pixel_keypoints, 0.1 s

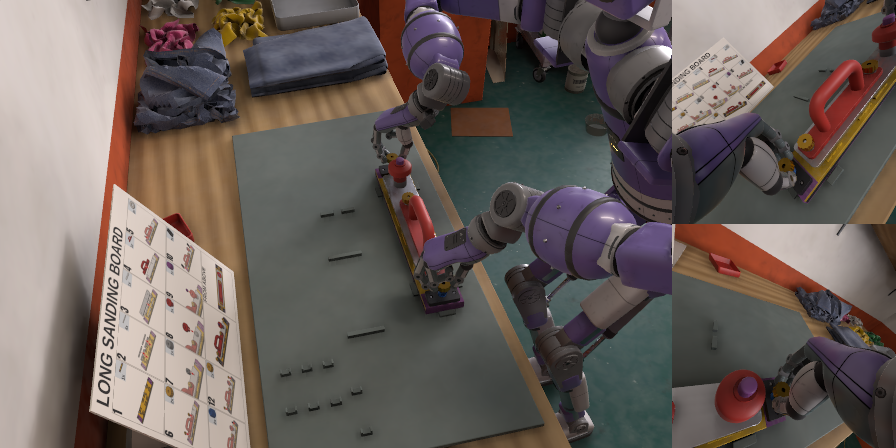R 121 -145 1358, 6 72 69, -88 -29 38, 17, tips 14 30 124, 25 61 126, 6 62 125, -10 41 57. L 188 101 1098, 7 72 69, 99 5 -16, 16, tips 16 -31 124, 24 -61 125, 5 -64 125, -10 -42 57. Base. Camera 915, -7 -71 -70

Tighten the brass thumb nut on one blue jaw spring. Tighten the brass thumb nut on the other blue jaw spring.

R555330500558403500551397499t504521493i497488496m499490496r500500500 L610513499612589498601583500t499481494i498509497m500509497r500499499 B500500500
